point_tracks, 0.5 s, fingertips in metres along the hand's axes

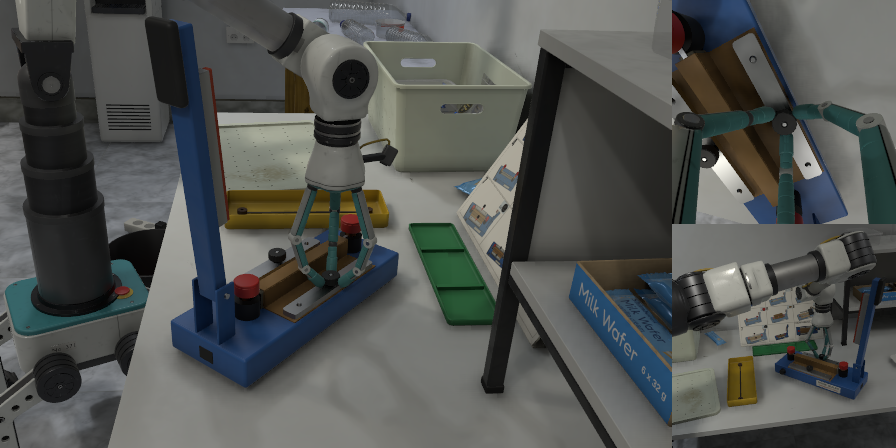R -7 72 974, -4 89 45, -4 45 -89, 23, tips 0 -17 199, 16 8 200, -14 11 200. Base. Camera 1282, 4 -89 -45
0: (333.4, 197.1, 0.919)
1: (330.6, 266.5, 0.993)
2: (329.2, 282.2, 0.955)
3 thumb: (0.000, -0.017, 0.199)
4 index: (0.016, 0.008, 0.200)
5 middle: (-0.014, 0.011, 0.200)
base: (0.000, 0.000, 0.000)

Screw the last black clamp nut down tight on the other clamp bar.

0: (333.6, 197.3, 0.919)
1: (331.3, 261.2, 1.006)
2: (328.8, 288.5, 0.940)
3 thumb: (0.000, -0.036, 0.200)
4 index: (0.031, 0.017, 0.200)
5 middle: (-0.031, 0.018, 0.200)
